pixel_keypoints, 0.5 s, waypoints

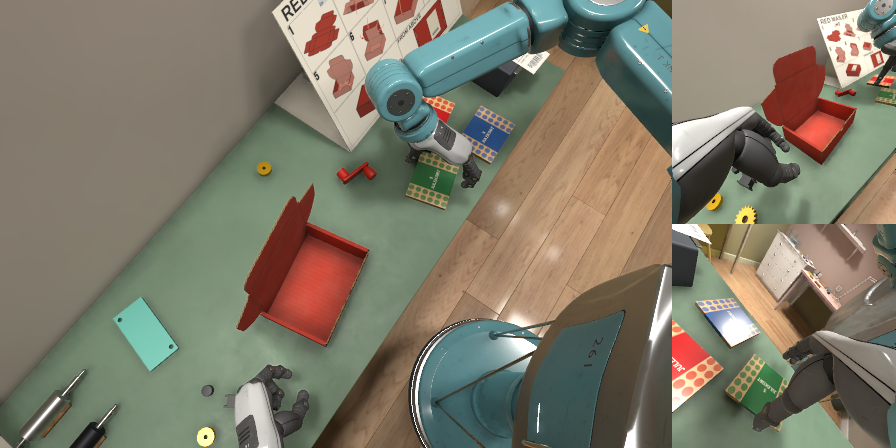R 184 -102 790, 1 32 95, 93 35 -13, 92, tips 16 -5 125, 21 100 126, 4 102 125. L -60 229 618, 39 -2 92, 65 72 -25, 11, tips 15 -29 124, 15 -66 125, 6 -44 75. Base. Camera 770, 0 -32 -95

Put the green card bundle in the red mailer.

R612380553567411546626442546t499497499i500501500m500499500 L408796500465755499449725501t500500500i500500500m500500500
